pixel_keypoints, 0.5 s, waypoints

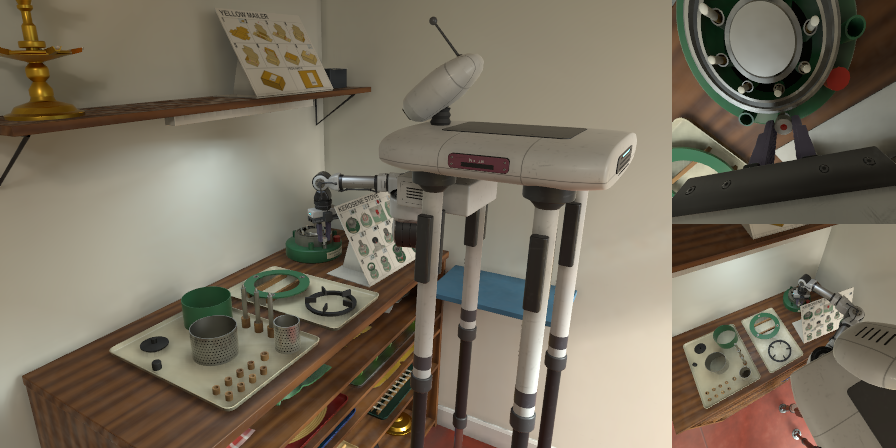R -45 53 1942, 2 95 31, 87 -17 46, 22. Base. Camera 1613, -2 -95 -31

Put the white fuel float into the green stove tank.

R486480502485525504490523499 B500500500
